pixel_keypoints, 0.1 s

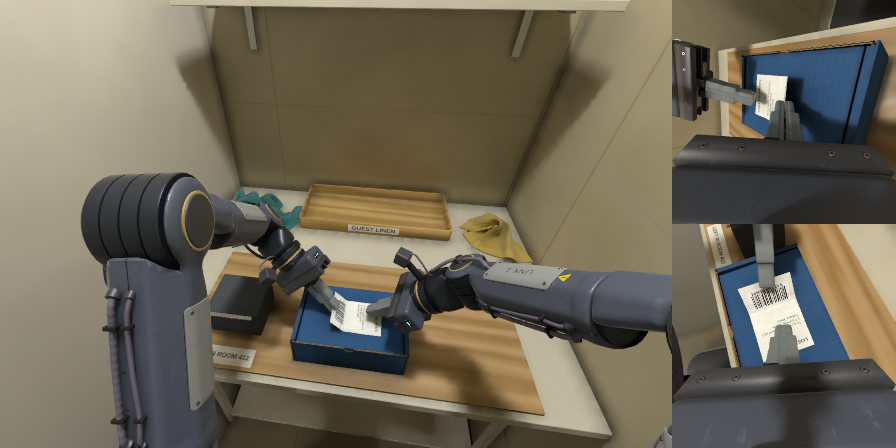R 77 178 646, -64 39 67, 39 -58 71, 0. L -8 167 657, 65 75 16, -70 49 52, 0. Base. Camera 663, 0 -78 -63

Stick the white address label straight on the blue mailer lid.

R582615516534639514537627514 L457555499493619497498616502 B500500500
